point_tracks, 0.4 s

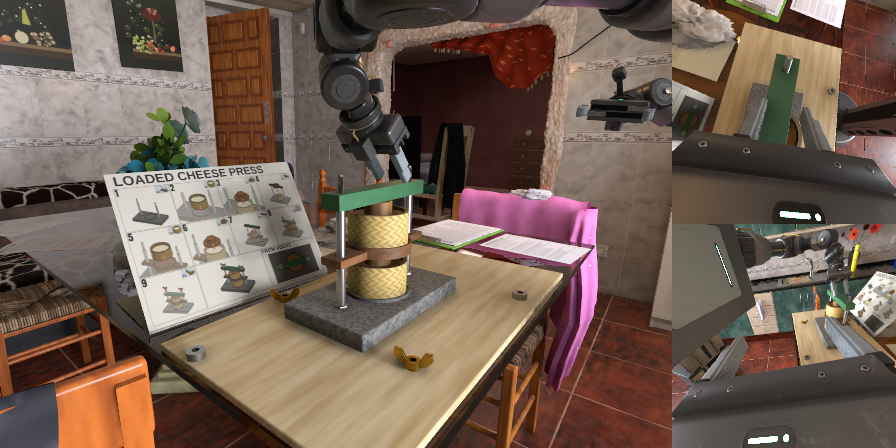R 602 -240 852, -65 28 -71, -76 -24 61, 110. L 102 -93 721, 44 60 66, 75 15 -64, 47. Base. Camera 337, -1 -97 -23
0: (618.1, 109.1, 0.937)
1: (647.6, 115.0, 0.813)
2: (576.8, 111.0, 0.892)
10: (364.9, 122.4, 0.642)
11: (406.2, 173.8, 0.700)
12: (375.5, 171.4, 0.743)
base: (0.000, 0.000, 0.000)

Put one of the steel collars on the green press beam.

0: (618.4, 109.0, 0.937)
1: (648.0, 114.8, 0.812)
2: (577.1, 110.9, 0.891)
10: (420.3, 112.7, 0.615)
11: (457.3, 164.6, 0.679)
12: (422.6, 162.8, 0.719)
